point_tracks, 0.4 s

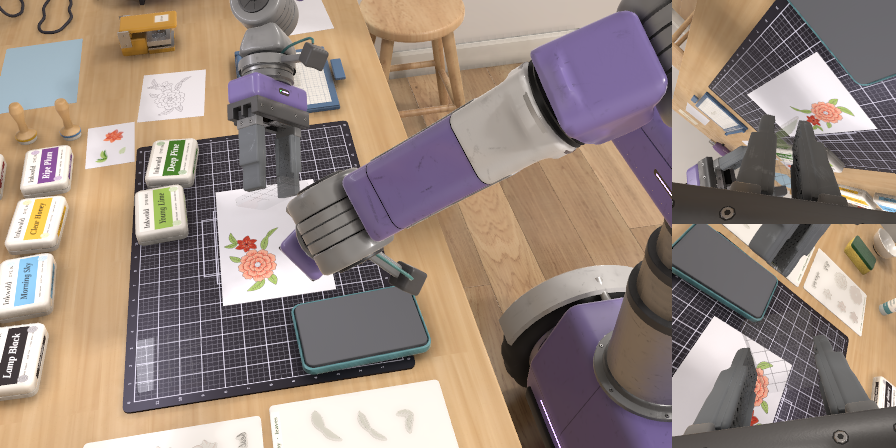R -76 -48 923, 5 98 -17, -60 -10 -79, 50. L -14 12 859, -8 6 99, -69 71 -10, 18. Camera 1487, -5 -72 -69
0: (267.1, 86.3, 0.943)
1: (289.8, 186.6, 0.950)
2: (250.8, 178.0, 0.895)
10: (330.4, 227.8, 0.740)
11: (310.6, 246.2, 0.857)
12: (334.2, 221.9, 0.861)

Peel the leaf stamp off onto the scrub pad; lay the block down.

0: (255.3, 92.0, 0.929)
1: (273.4, 190.3, 0.966)
2: (244.0, 193.5, 0.915)
10: (337.5, 222.8, 0.751)
11: (323.4, 265.5, 0.861)
12: (344.3, 244.3, 0.869)
